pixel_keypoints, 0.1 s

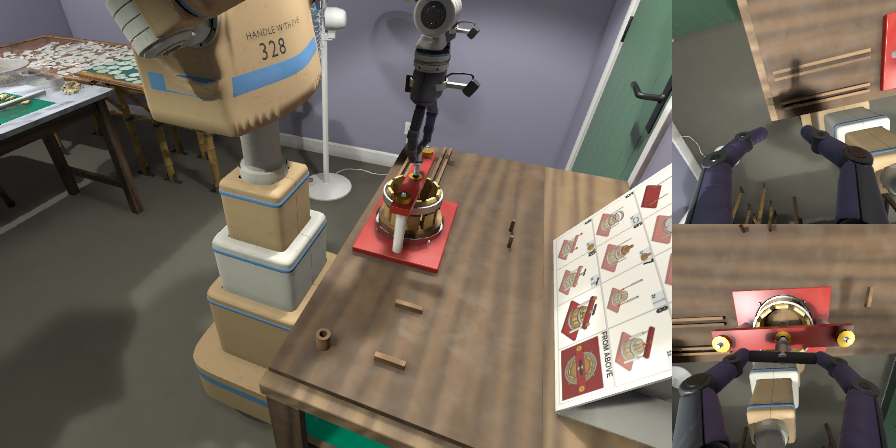R 165 -153 786, 0 80 60, -46 53 -71, 73, tips 0 -47 146, 0 43 147. L 273 -395 1086, 0 79 61, -55 51 -67, 38, tips 0 28 146, 0 -26 146. Base. Camera 1394, 0 -79 -61

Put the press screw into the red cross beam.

R591295504589375498576399511t500525496i500464492 L607210500t500500500i500499500 B500500500
